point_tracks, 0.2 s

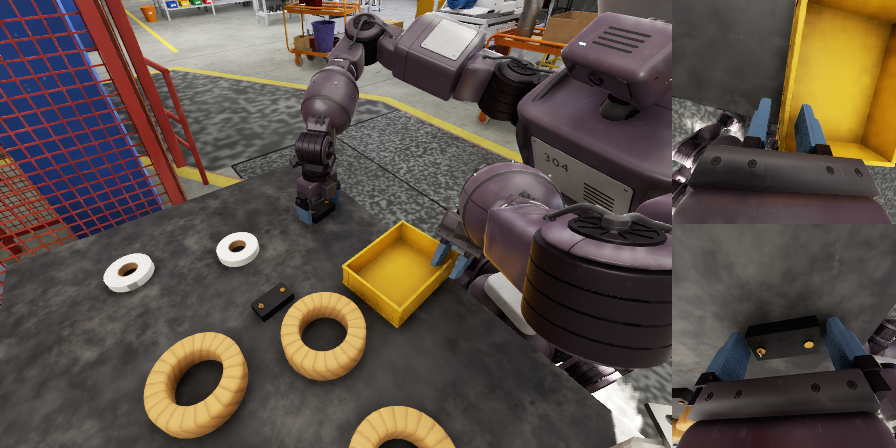R -42 -42 821, 4 74 67, 66 -52 54, 94. L 223 84 625, -36 88 32, -68 -48 55, 32. Camera 538, -3 -74 -67
0: (315.1, 167.6, 0.740)
1: (303.3, 218.3, 0.790)
2: (333.4, 196.8, 0.851)
10: (477.1, 211.5, 0.587)
11: (435.4, 257.8, 0.640)
12: (458.4, 272.5, 0.611)

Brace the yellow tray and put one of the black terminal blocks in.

0: (315.1, 167.7, 0.740)
1: (308.9, 214.3, 0.801)
2: (328.4, 200.4, 0.840)
10: (477.1, 211.5, 0.587)
11: (442.2, 262.2, 0.631)
12: (451.2, 267.9, 0.619)
